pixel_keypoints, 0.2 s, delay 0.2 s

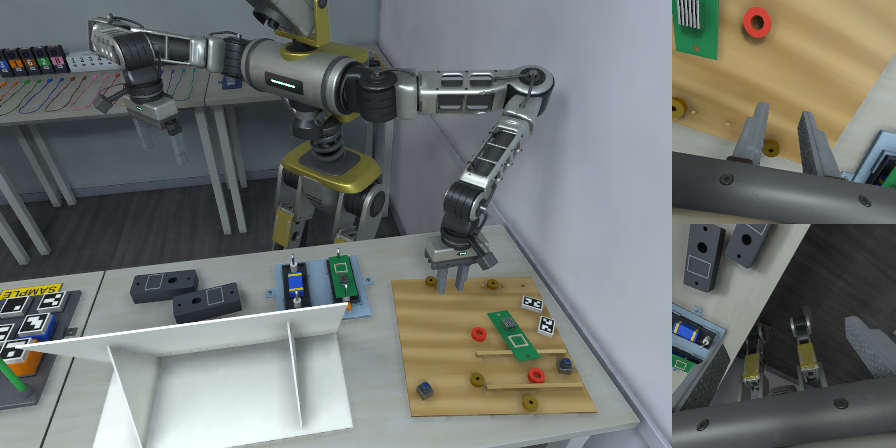R -367 -156 936, 2 77 63, -80 -37 48, 110. L 237 128 908, 3 81 59, -98 13 -12, 29. Base. Camera 772, -2 -77 -63

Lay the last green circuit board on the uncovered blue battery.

R313310500 L674545483652616481675611482 B500500500
